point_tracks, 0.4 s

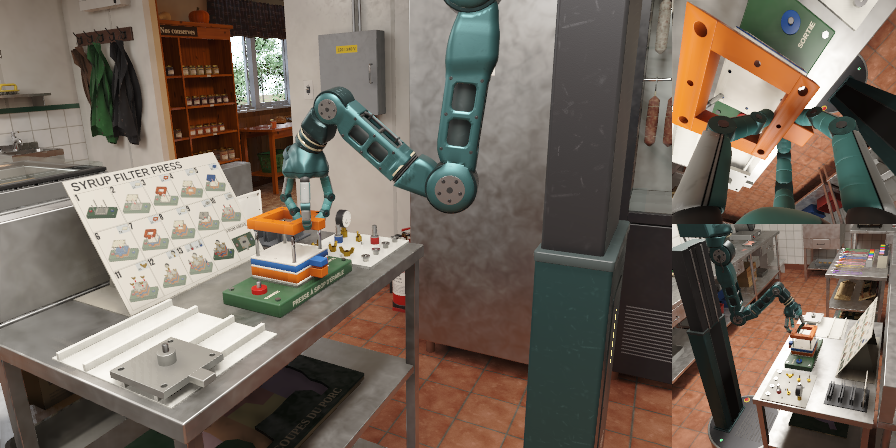R -58 -9 1077, 2 96 28, 86 12 -50, 26, tips 0 -22 152, 19 11 152, -18 10 152. Base. Camera 435, -4 -96 -27
0: (304.8, 161.3, 1.044)
1: (297.9, 217.4, 1.089)
2: (316.3, 220.1, 1.066)
3: (0.000, -0.022, 0.152)
4: (0.019, 0.011, 0.152)
5: (-0.018, 0.010, 0.152)
base: (0.000, 0.000, 0.000)

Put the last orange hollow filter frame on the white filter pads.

0: (305.9, 173.7, 1.050)
1: (301.8, 229.4, 1.092)
2: (314.3, 231.4, 1.076)
3: (0.000, 0.011, 0.133)
4: (-0.017, -0.012, 0.123)
5: (0.019, -0.011, 0.122)
